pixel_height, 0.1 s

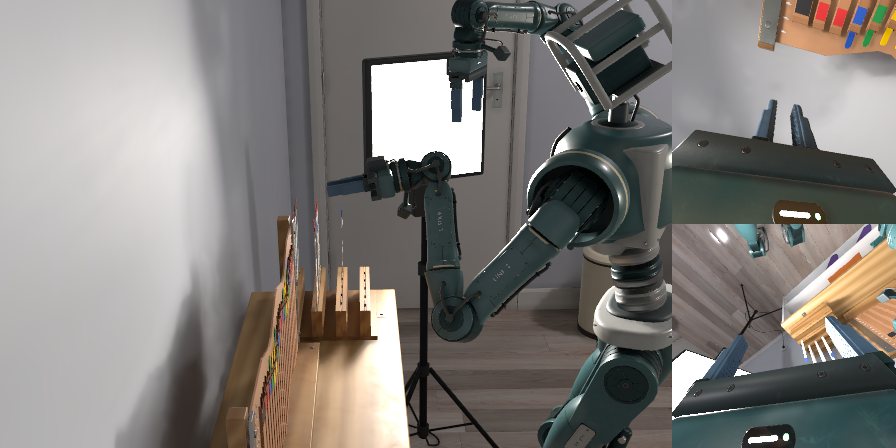R 275 423 1832, 0 100 0, -49 0 -87, 110. L -21 525 1622, -99 17 1, -1 0 -100, 21. Base. Camera 849, -1 35 94, 100 3 0

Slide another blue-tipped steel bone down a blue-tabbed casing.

R466110427 L343185313500500500500 B500500500
